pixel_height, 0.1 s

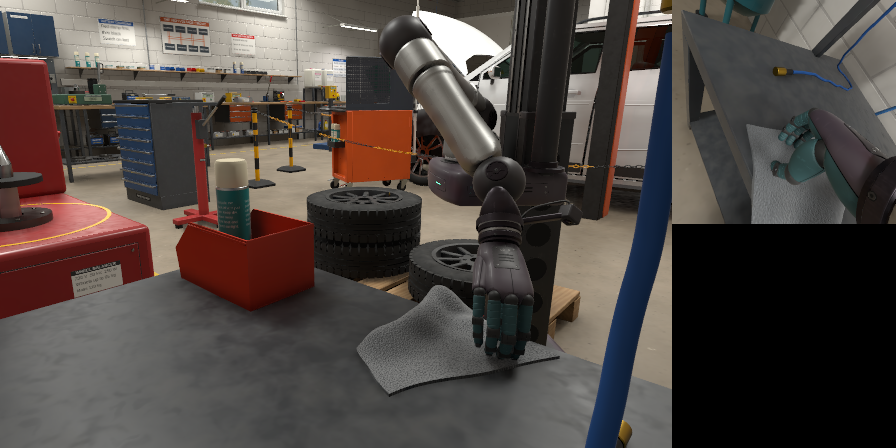R 238 331 592, -4 100 1, -15 0 -99, 34, tips 15 22 124, 21 71 125, 4 72 126, -12 72 121, -28 74 109. Camera 346, 0 26 97, 100 0 0

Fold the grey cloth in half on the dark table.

R504343012500502500501t501500500i500501500m500500500r500500500l500500500
